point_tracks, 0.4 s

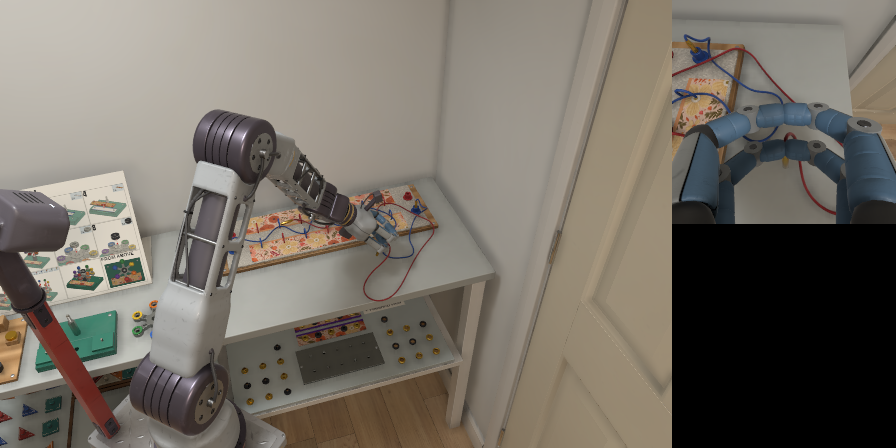R 135 33 1439, 70 35 62, 33 60 -72, 0, tips 18 -4 131, 18 5 131, -18 6 132, -18 -5 132. Camera 1082, -5 -75 -66
0: (356.0, 219.2, 1.365)
1: (386.6, 233.6, 1.446)
2: (389.8, 238.5, 1.432)
3: (0.018, -0.004, 0.131)
4: (0.018, 0.005, 0.131)
5: (-0.018, 0.006, 0.132)
6: (-0.018, -0.005, 0.132)

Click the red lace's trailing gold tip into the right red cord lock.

0: (385.2, 201.7, 1.401)
1: (415.9, 215.8, 1.478)
2: (419.0, 220.5, 1.463)
3: (0.018, 0.016, 0.112)
4: (0.018, -0.028, 0.100)
5: (-0.018, -0.026, 0.101)
6: (-0.018, 0.027, 0.100)
